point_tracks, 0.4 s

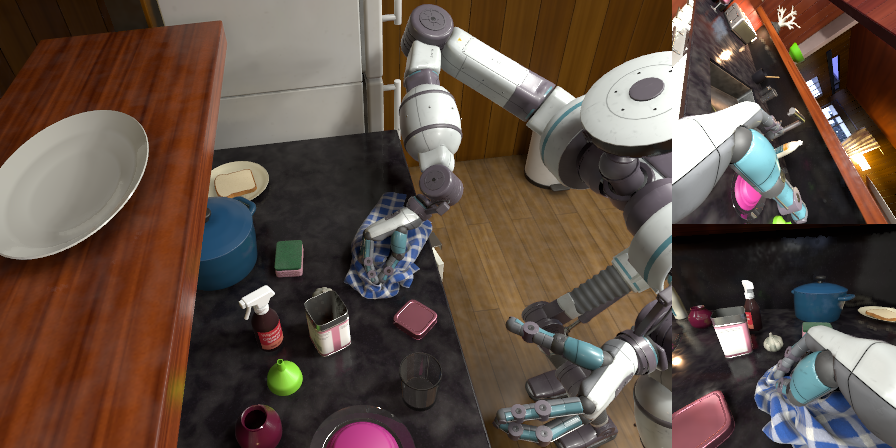R 104 121 1280, -9 98 19, -99 -11 7, 0, tips 25 55 150, 35 70 155, 5 63 152. L 254 209 780, -95 -13 28, 27 -78 57, 119, tips 21 13 152, 30 -130 154, 6 -130 154. Camera 1008, -7 -72 -69
0: (385.0, 224.6, 1.258)
1: (383.5, 275.1, 1.280)
2: (375.0, 274.1, 1.281)
3: (0.025, 0.055, 0.150)
4: (0.035, 0.070, 0.155)
5: (0.005, 0.063, 0.152)
10: (604.0, 387.2, 0.747)
11: (516.4, 326.5, 0.820)
12: (508.1, 417.3, 0.741)
13: (0.021, 0.013, 0.152)
14: (0.030, -0.130, 0.154)
15: (0.006, -0.130, 0.154)

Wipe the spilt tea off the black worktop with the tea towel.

0: (397.7, 214.6, 1.279)
1: (395.9, 264.5, 1.300)
2: (387.6, 263.6, 1.301)
3: (0.026, 0.080, 0.138)
4: (0.029, 0.048, 0.145)
5: (0.007, 0.057, 0.149)
10: (603.9, 385.8, 0.747)
11: (516.3, 325.3, 0.820)
12: (508.0, 415.8, 0.741)
